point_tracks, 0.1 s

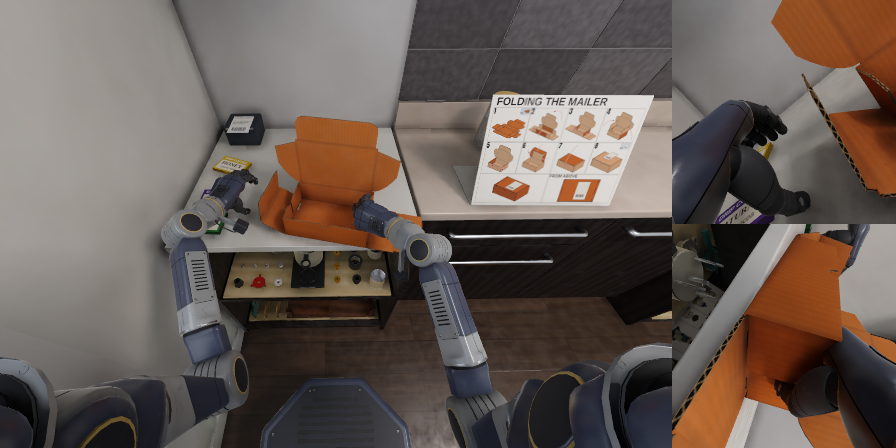R 89 -39 693, 8 -43 90, -99 -14 2, 0, tips 15 46 121, 22 58 126, 2 55 127, -11 40 117, -28 50 109. L -250 -82 722, 13 7 99, -19 98 -4, 72, tips 15 -3 124, 21 -90 125, 4 -90 125, -13 -91 122, -26 -89 109. Base. Camera 554, 0 -63 -77
0: (368.5, 228.2, 0.585)
1: (370.3, 209.6, 0.692)
2: (363.2, 208.6, 0.693)
3: (0.015, 0.046, 0.121)
4: (0.022, 0.058, 0.126)
5: (0.002, 0.055, 0.127)
6: (-0.011, 0.040, 0.117)
7: (-0.028, 0.050, 0.109)
10: (225.6, 185.8, 0.603)
11: (245.8, 210.3, 0.720)
12: (252.4, 179.4, 0.724)
13: (0.015, -0.003, 0.124)
14: (0.021, -0.090, 0.125)
15: (0.004, -0.090, 0.125)
16: (-0.013, -0.091, 0.122)
17: (-0.026, -0.089, 0.109)
base: (0.000, 0.000, 0.000)

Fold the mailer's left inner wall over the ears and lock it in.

0: (367.5, 231.1, 0.603)
1: (369.7, 212.2, 0.710)
2: (362.8, 211.3, 0.711)
3: (0.020, 0.074, 0.104)
4: (0.019, 0.033, 0.115)
5: (0.004, 0.042, 0.120)
6: (-0.013, 0.048, 0.121)
7: (-0.028, 0.051, 0.109)
10: (233.0, 189.3, 0.603)
11: (252.8, 210.2, 0.721)
12: (258.2, 183.5, 0.723)
13: (0.015, -0.009, 0.124)
14: (0.021, -0.083, 0.125)
15: (0.004, -0.081, 0.125)
16: (-0.013, -0.082, 0.122)
17: (-0.027, -0.086, 0.109)
